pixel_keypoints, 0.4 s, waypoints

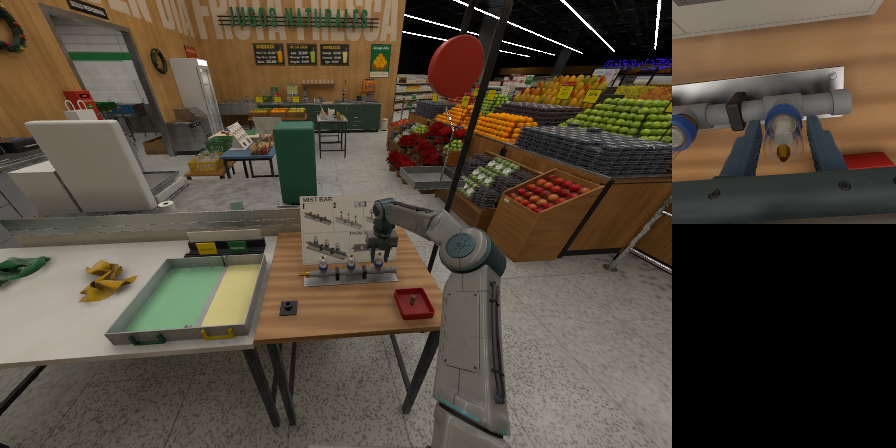R 170 139 896, 0 85 52, 100 -3 5, 41. Camera 691, 0 -85 -53

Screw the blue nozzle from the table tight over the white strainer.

R545513500534552497549549502
